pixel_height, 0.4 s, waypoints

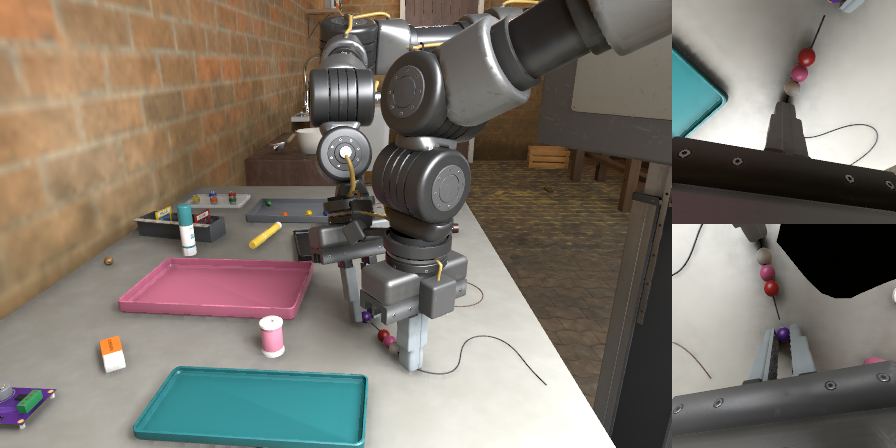R 30 314 552, 12 95 -29, -93 0 -38, 15. L 78 317 450, -1 100 3, 85 -1 53, 0. Base. Camera 331, -1 33 95, 100 2 0

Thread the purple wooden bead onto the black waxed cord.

R367312017501500500495 L410356014
